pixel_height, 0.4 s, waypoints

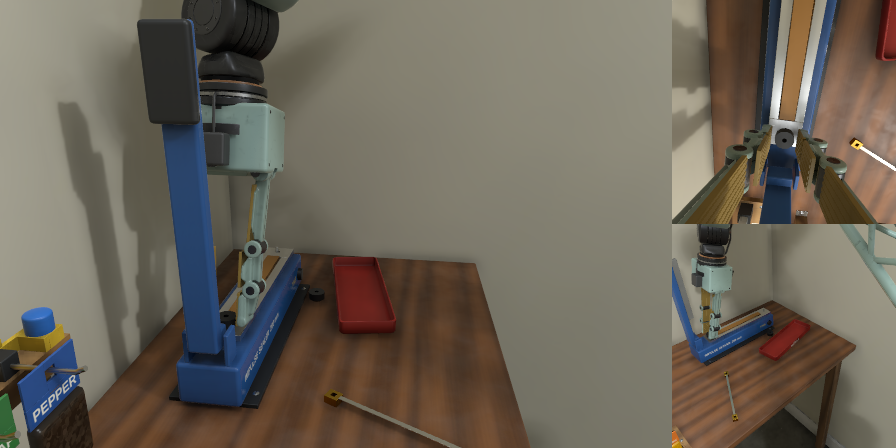R -135 299 574, -3 98 -22, 99 0 -15, 35. Camera 400, 0 32 95, 100 -1 0

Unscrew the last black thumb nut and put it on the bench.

R228301102500578500500
